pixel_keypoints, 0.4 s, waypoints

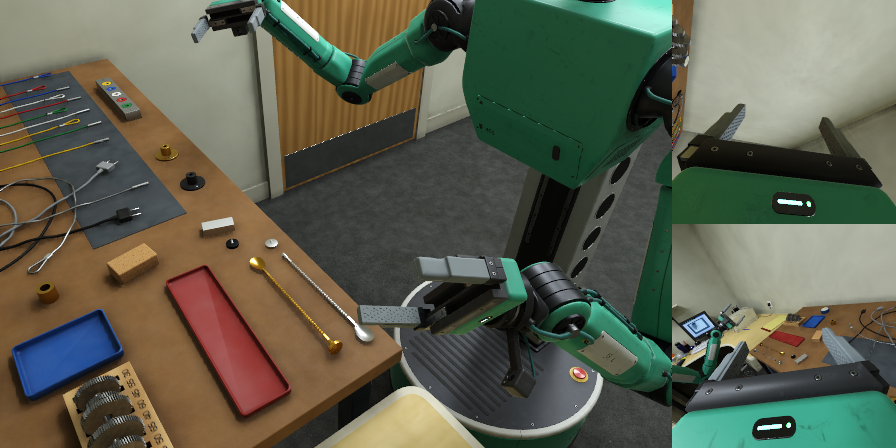R -224 -386 1027, -10 68 -72, -97 9 23, 110. L 60 71 519, -91 -10 -41, 40 -49 -78, 110. Camera 651, 1 -77 -64

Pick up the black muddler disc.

R402177500418202500359219500 L606540519554404577493568435
